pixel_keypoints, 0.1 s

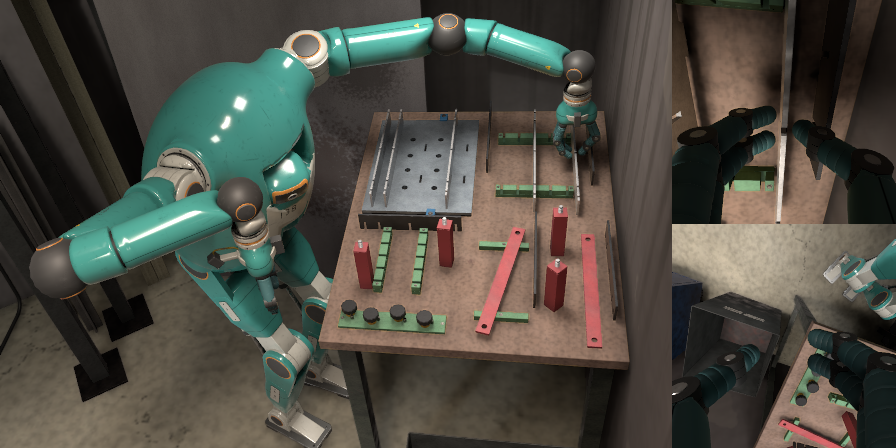R -118 127 1349, 14 71 69, -22 -66 72, 39, tips 0 -29 146, 12 27 147, -12 27 147. L 576 -178 1804, 19 71 68, 97 -1 -25, 13, tips 0 16 145, 12 -14 147, -12 -14 146. Base. Camera 1267, -14 -71 -69

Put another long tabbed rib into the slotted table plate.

R420536500436624498431584501t500500500i500500500m500500500 L738330501745390501727391502t500499500i500500500m500500500 B500500500
